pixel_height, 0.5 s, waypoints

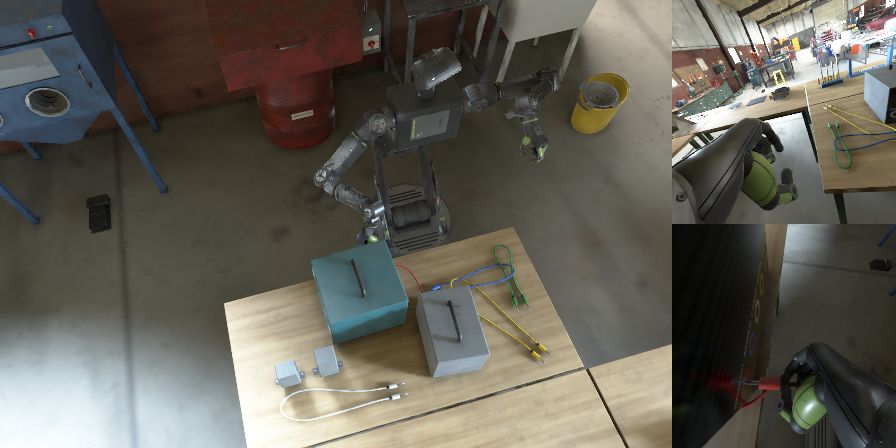R 38 1994 1026, 44 81 -38, -88 48 2, 0, tips 14 37 105, 19 54 109, 7 45 62, -10 43 55, -22 42 50. L 657 1704 1264, -15 91 -39, -54 26 80, 15, tips 17 -26 107, 17 -68 108, 6 -43 75, -10 -40 66, -21 -39 60. Base. Camera 2040, -5 86 51, 100 6 0

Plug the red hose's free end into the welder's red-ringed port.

R372252050489488497501t506518490i504482487m500500500r500500500l500500500 L527159336500500500501t501500500i500500500m500500500r500499500l499500500 B500500500
